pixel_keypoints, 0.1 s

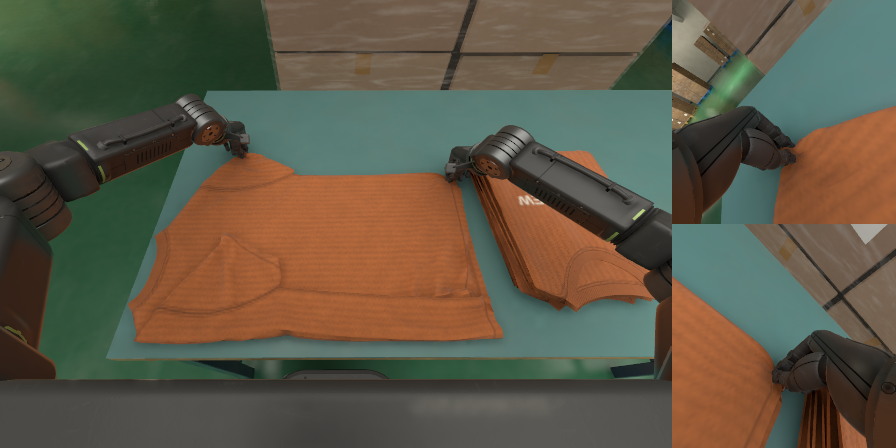R 276 -110 696, 0 53 85, 1 -85 53, 0, tips 14 37 104, 19 43 106, 3 41 106, -11 38 102, -23 40 92. L -238 -181 739, 0 53 85, -8 85 -52, 0, tips 12 -33 105, 18 -44 106, 3 -40 105, -11 -38 102, -23 -39 91. Base. Head 0 58. Camera 547, 0 -53 -85

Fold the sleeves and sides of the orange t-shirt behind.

R633372498614435498612425498t504535477i496477487m502488493r500500500l500500500 L390331490404396491406387491t507460475i497525487m502511493r500500500l500500500 B500500500
